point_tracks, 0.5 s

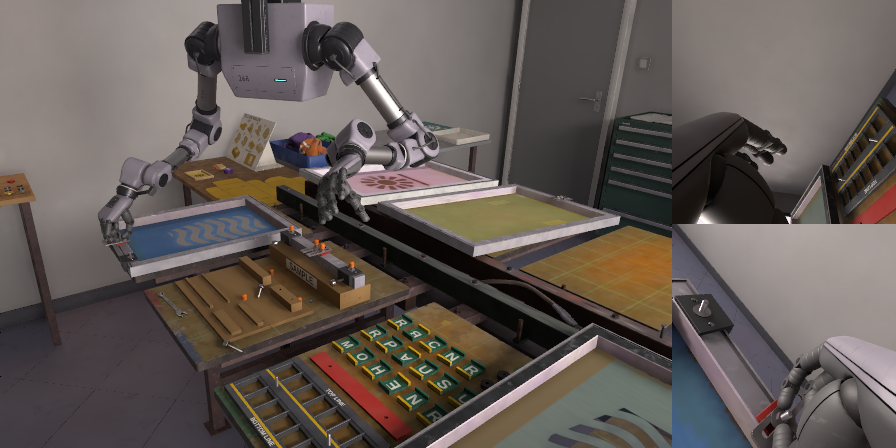R -661 52 1605, 1 93 37, -58 31 -76, 4, tips 15 32 108, 22 59 109, 5 44 67, -11 40 60, -27 38 55. L 20 -16 1098, 29 91 -30, 71 0 70, 96, tips 15 12 123, 26 -105 124, 5 -106 125, -16 -106 122, -40 -102 103. Base. Camera 668, 0 -93 -36
0: (112.3, 203.2, 1.560)
1: (122.3, 238.8, 1.614)
2: (115.4, 241.5, 1.595)
3: (0.015, 0.032, 0.108)
4: (0.022, 0.059, 0.109)
5: (0.005, 0.044, 0.067)
6: (-0.011, 0.040, 0.060)
7: (-0.027, 0.038, 0.055)
10: (327.9, 165.3, 1.134)
11: (363.3, 215.7, 1.138)
12: (324.3, 215.2, 1.057)
13: (0.015, 0.012, 0.123)
14: (0.026, -0.105, 0.124)
15: (0.005, -0.106, 0.125)
16: (-0.016, -0.106, 0.122)
17: (-0.040, -0.102, 0.103)
base: (0.000, 0.000, 0.000)

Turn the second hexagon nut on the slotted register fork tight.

0: (111.8, 202.5, 1.557)
1: (120.0, 238.1, 1.612)
2: (116.5, 241.2, 1.589)
3: (0.015, 0.033, 0.108)
4: (0.022, 0.060, 0.109)
5: (0.005, 0.044, 0.073)
6: (-0.011, 0.040, 0.065)
7: (-0.027, 0.038, 0.059)
10: (327.7, 165.3, 1.134)
11: (363.1, 215.7, 1.138)
12: (324.1, 215.2, 1.057)
